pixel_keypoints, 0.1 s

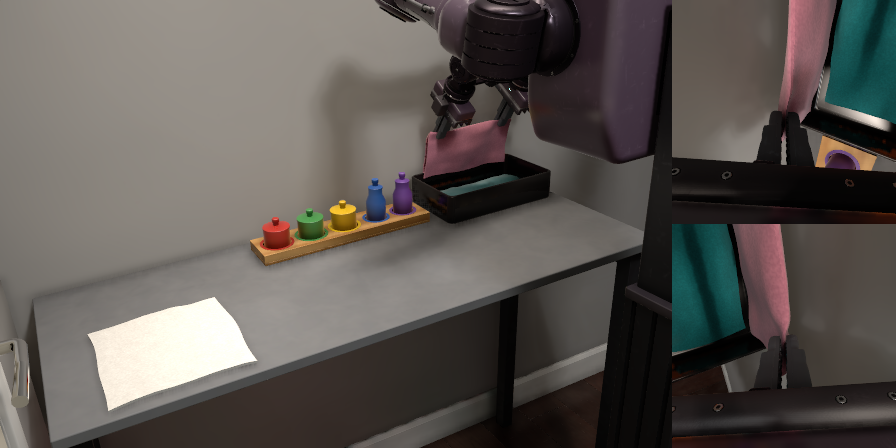R 412 -261 1663, -18 59 79, -40 -78 48, 4. L 249 -220 1594, -18 58 79, 41 78 -48, 4. Base. Camera 646, -7 -91 -41

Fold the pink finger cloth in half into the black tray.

R679301510663360509656347511 L616321511602377512598369509 B500500500
